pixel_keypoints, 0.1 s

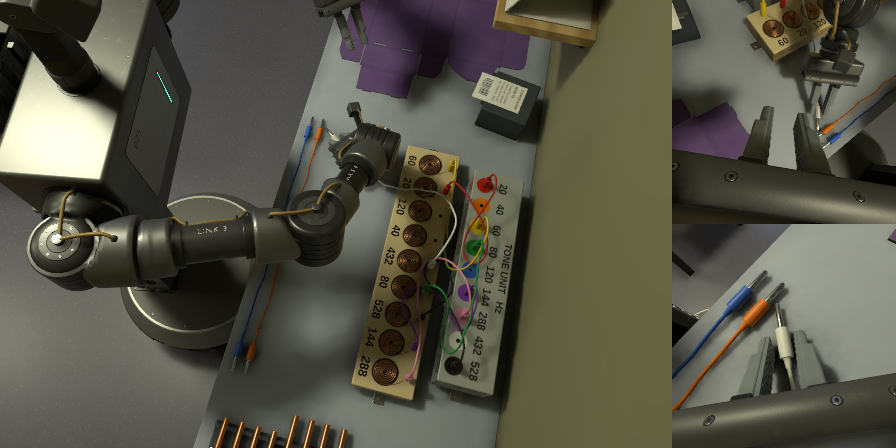R 6 -200 1281, -41 -23 88, 80 -56 22, 22. L 45 -393 1146, 34 81 48, -86 47 -18, 22. Base. Camera 1138, 0 -36 -93

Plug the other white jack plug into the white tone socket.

R524383502498379504504372500 L501145500 B500500500
